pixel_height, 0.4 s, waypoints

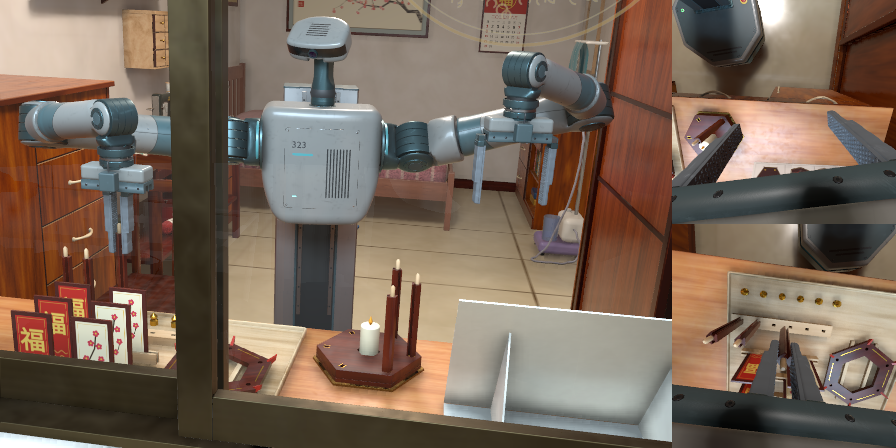R -413 450 1312, 0 100 0, 99 0 -17, 17. L 373 332 1378, 0 100 0, 100 0 5, 128. Base. Camera 655, 1 28 96, 100 -4 0

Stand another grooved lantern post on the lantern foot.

R200249203500540500483 L509197322500500500500 B500500500
